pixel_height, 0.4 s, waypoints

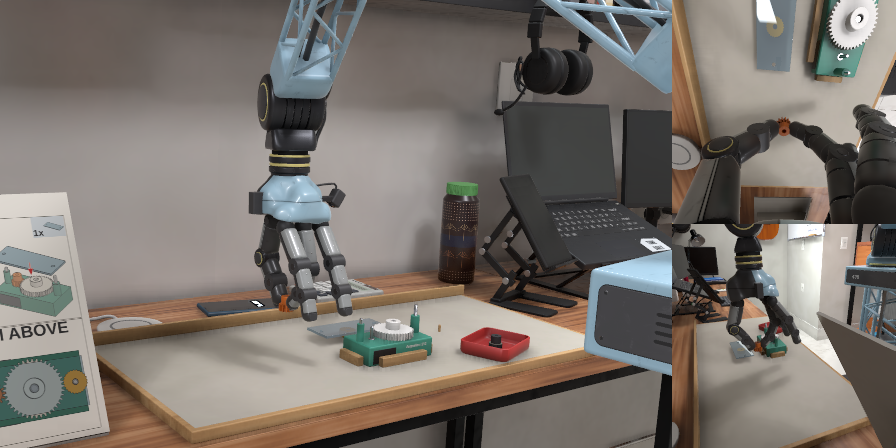R -57 314 1260, 2 100 -4, 61 -4 -79, 10, tips 0 -18 175, 30 98 175, 0 16 177, -30 97 175. Base. Camera 422, 1 16 99, 100 -5 0

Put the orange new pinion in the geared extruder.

R344289118500503499490t500508497i500498501m500488495r500497501 B500500500
